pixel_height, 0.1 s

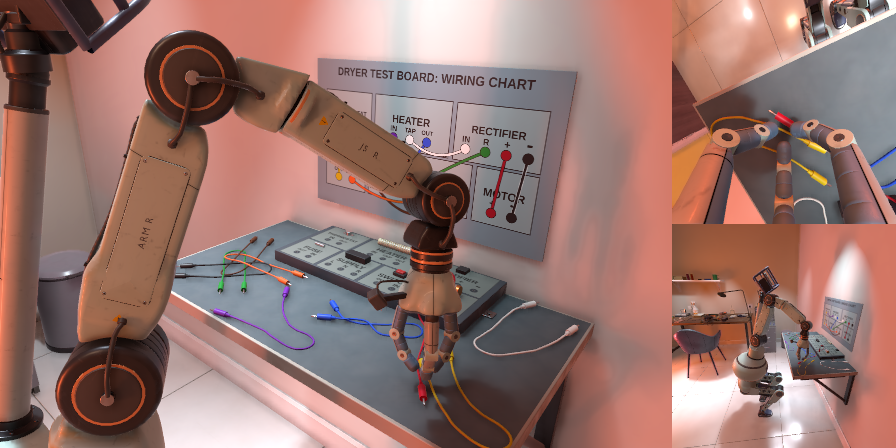R 137 457 599, -1 98 -19, 6 19 98, 17, tips 0 -16 146, 15 8 146, -14 8 146. Base. Camera 505, 0 36 93, 100 -1 0

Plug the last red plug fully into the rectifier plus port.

R423375033500500499494t500501500i499500500m501499500
